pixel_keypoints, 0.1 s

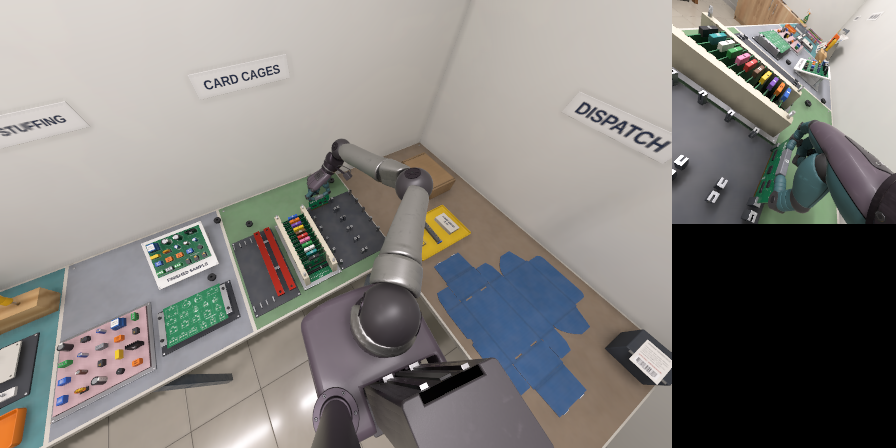R -76 -113 981, -2 56 83, -88 39 -28, 23, tips 16 20 106, 17 73 107, 6 43 74, -10 40 66, -21 39 60. Base. Camera 824, 0 -55 -84

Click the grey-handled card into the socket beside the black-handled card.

R481431501484459498479462503t500504499i501494499m500500497r500500497l501500498
